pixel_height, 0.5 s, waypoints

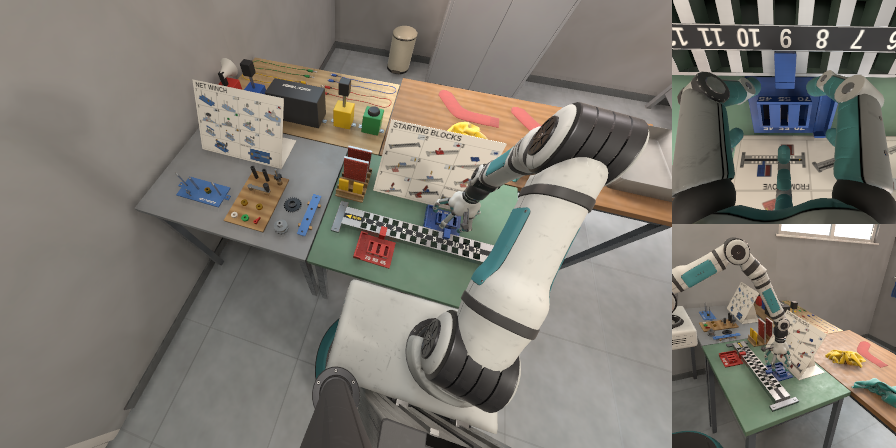R 451 850 469, -1 100 1, -33 -1 94, 98, tips 0 -53 146, 50 -16 147, 38 54 147, -31 43 147, -61 -19 146. Base. Camera 925, 0 89 46, 100 0 0

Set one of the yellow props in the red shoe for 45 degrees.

R451218078500500500518t500490500i510496500m504505500r494509500l493497500 B500500500
